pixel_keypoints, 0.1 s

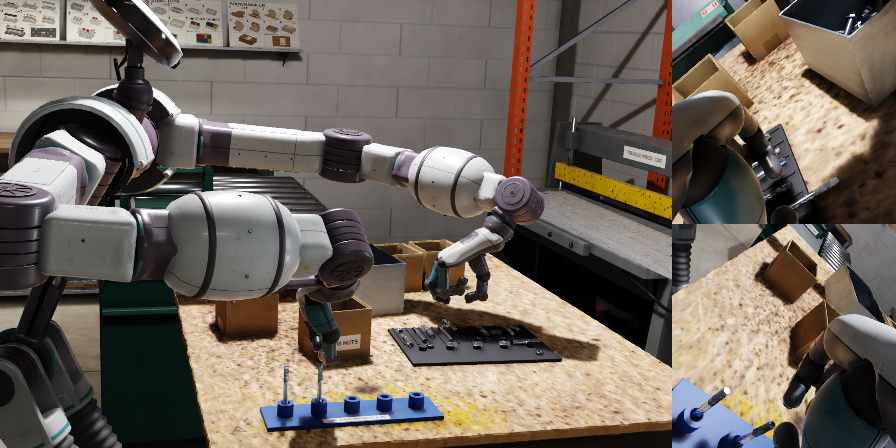R -18 211 1421, 11 94 32, -24 -29 93, 6, tips 24 39 133, 26 77 135, 9 54 93. L 255 168 1866, -2 98 21, 98 -3 19, 16, tips 24 -33 134, 26 -83 135, 9 -55 92. Base. Camera 615, 4 -98 -21

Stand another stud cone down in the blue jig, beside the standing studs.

R479593499490700501486691498t500500500i500500500m500500500 L622538502625620501612621502t500496499i500505500m500500499 B500500500
